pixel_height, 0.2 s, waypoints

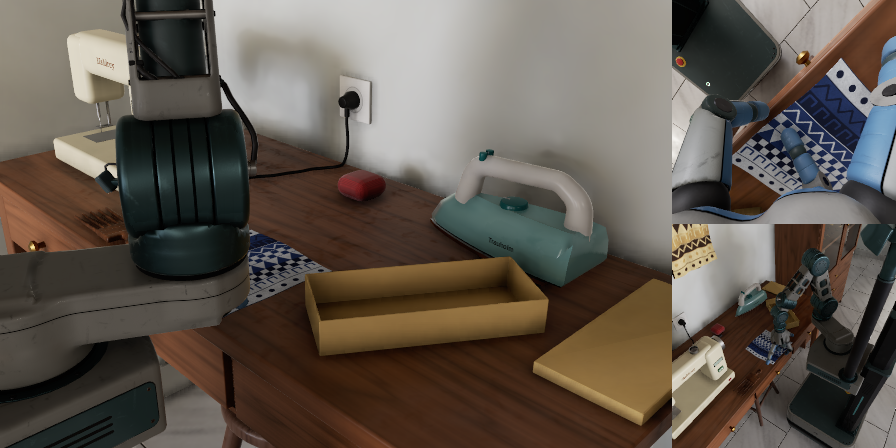R -207 470 893, -3 100 -2, 73 3 68, 26, tips 0 -37 158, 124 0 138, 0 8 157, -124 0 138. Camera 488, 0 40 92, 100 1 0

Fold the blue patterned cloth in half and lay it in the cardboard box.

R176281016508499491502t500500500i500500500m500502501r500500500
